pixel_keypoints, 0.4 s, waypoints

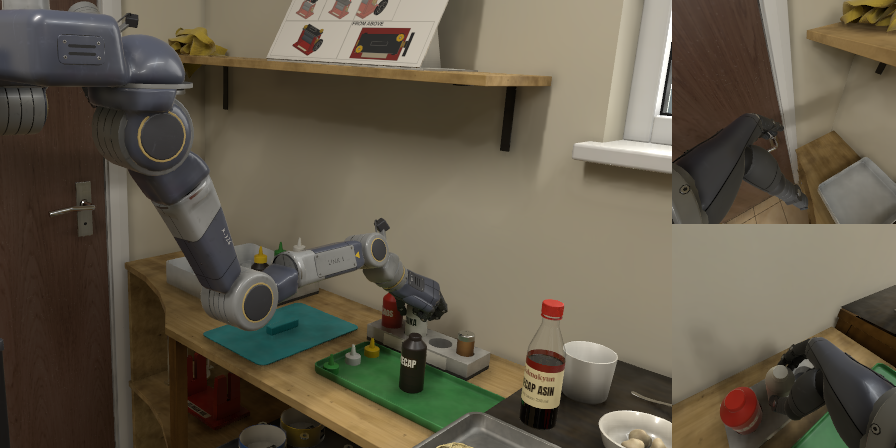R 173 183 1392, 2 67 75, 100 5 -7, 39, tips 14 18 124, 24 72 125, 6 72 125, -10 43 56, -22 42 50. L -501 -279 1554, 33 79 51, 63 22 -75, 96, tips 15 12 123, 21 -106 124, 4 -106 125, -13 -107 122, -28 -104 102. Base. Camera 602, 5 -97 -25

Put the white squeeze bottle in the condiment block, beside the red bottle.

R585577500565627500597630499t500495500i500505500m500505500r500500500l501499501 L261251500 B500500500
